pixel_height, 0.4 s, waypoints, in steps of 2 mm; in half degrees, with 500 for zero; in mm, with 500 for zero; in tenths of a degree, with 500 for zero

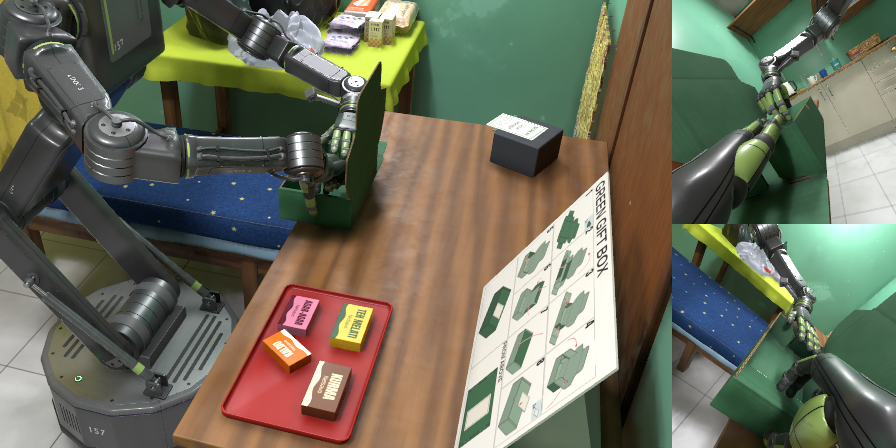R -23 764 1189, 5 98 18, 26 -18 95, 46, tips 15 17 124, 24 77 125, 6 78 125, -10 40 66, -21 39 59. L 14 814 1390, -16 79 -59, -2 59 81, 29, tips 54 -104 74, 27 -144 97, 5 -154 102, -18 -145 97, -41 -122 86. Base. Camera 1615, 1 57 82, 100 -2 0

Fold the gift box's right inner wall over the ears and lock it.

R317200424496500501499t499500500i500500500m500498500r500500500l500500499 L333174392503500504504t504503503i500500500r500500501l497506505 B501500500
